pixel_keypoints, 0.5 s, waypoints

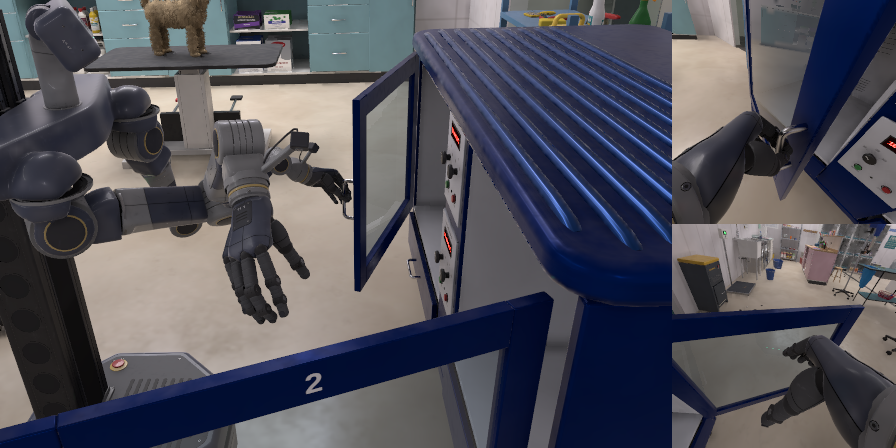R -64 91 820, 48 85 23, -27 39 -88, 94, tips 15 -9 124, 21 99 126, 4 102 125, -12 102 122, -27 98 105. L 30 -76 1731, 65 76 6, -43 44 -79, 0, tips 12 -47 122, 20 -52 124, 5 -60 125, -13 -59 122, -28 -54 109. Camera 1353, -2 -89 -46

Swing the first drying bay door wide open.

R410487500466569498439627503i500504499m500500500r500500500l499503499 L458404527480454524483450523t507473485i500512495m500510496r502509496l500499500
